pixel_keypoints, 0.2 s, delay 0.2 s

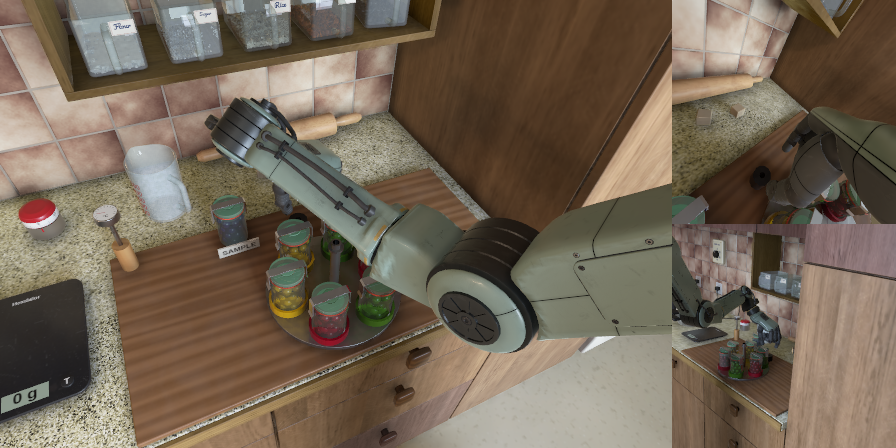R -60 -50 799, -10 60 79, 72 -50 48, 34, tips 20 19 148, 20 93 150, 8 52 90, -13 49 80. Base. Camera 654, 4 -69 -73

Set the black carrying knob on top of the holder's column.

R460400554451488535471463543t500501500i500501500m499500500r500500500 B500500500
